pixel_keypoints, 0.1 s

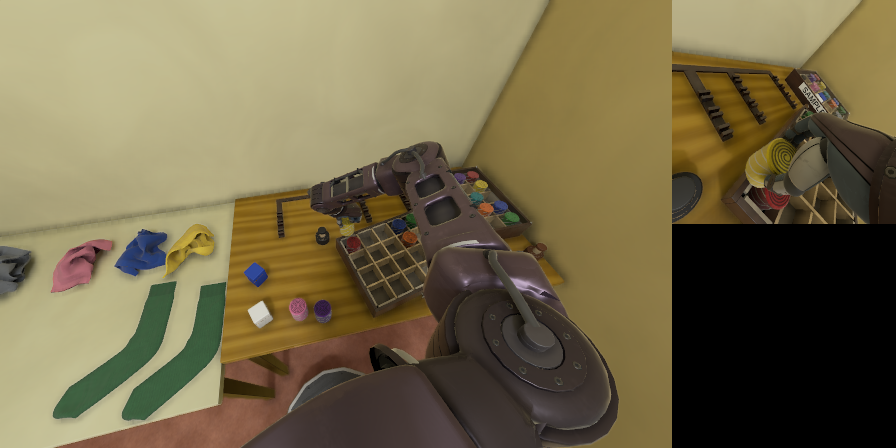R 39 -8 764, 0 62 78, 83 -43 34, 37, tips 12 13 105, 20 63 105, 5 63 106, -8 34 55, -18 33 49. Base. Camera 1546, 0 -63 -78

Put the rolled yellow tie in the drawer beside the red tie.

R525458498516498507528495490t500501500i500500500m500499500r500500500l501500500
